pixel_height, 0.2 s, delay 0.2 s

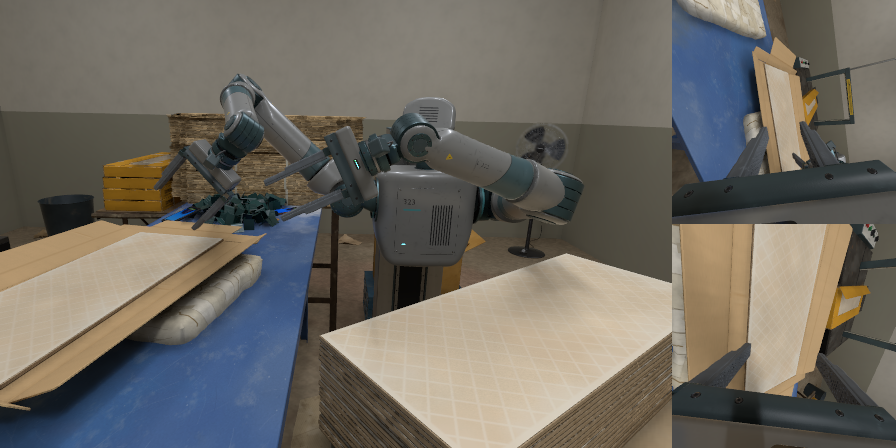R -380 223 957, -69 70 20, -69 -72 12, 120. L -98 149 709, -90 43 3, -43 -90 9, 58. Camera 465, 1 27 96, 100 -2 0

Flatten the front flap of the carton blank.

R192210229503503506470 L279197316
